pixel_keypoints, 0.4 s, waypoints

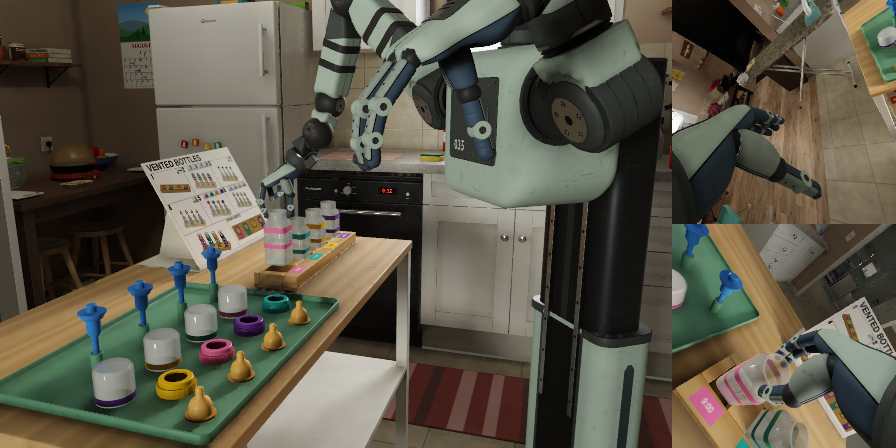R -135 -26 1342, 2 98 21, -99 -1 12, 36, tips 13 13 105, 21 61 106, 6 60 105, -9 36 46. L 68 -55 446, 2 97 23, 96 -7 26, 81, tips 13 10 103, 18 -89 104, 3 -90 105, -11 -90 102. Base. Camera 442, -1 -97 -23

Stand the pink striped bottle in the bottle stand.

R439419508449496507432497505t502521496i498489498m500490497r500500500 L592141502 B500500500
